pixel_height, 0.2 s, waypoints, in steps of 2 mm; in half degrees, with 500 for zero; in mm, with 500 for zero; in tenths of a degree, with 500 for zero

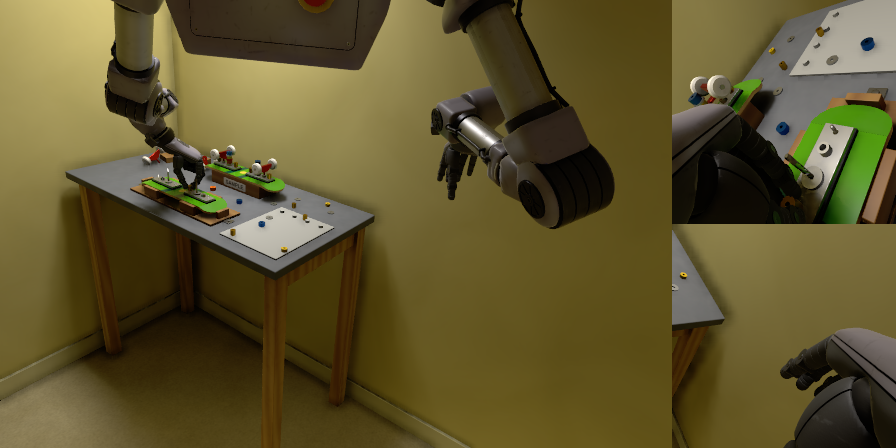R 285 343 979, 0 100 0, 9 0 100, 96, tips 15 -12 123, 26 105 124, 5 106 125, -16 106 122, -40 102 103. L -388 501 1256, 0 100 1, -94 0 -35, 5, tips 16 -37 124, 21 -57 125, 5 -56 125, -12 -41 58, -27 -38 53. Base. Camera 1348, 4 43 90, 100 -8 0

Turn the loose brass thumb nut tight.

R447184503500500500500 L189184424500514500495t501485495i499508497m500506497r500500499l500500499 B500500500
